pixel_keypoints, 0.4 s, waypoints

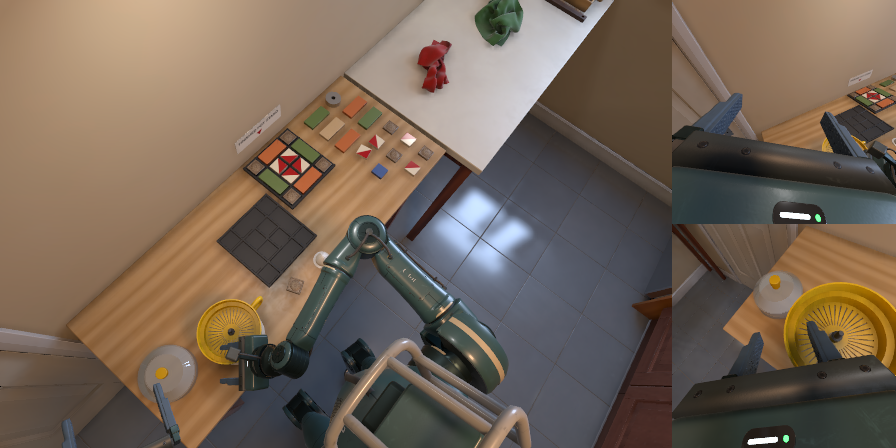R -254 324 897, -78 25 58, -8 -95 30, 62. L -333 281 585, -52 -70 49, 80 -19 57, 110. Base. Camera 1144, 9 -36 -93

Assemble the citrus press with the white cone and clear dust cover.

R435691473398720477402663478 B500500500
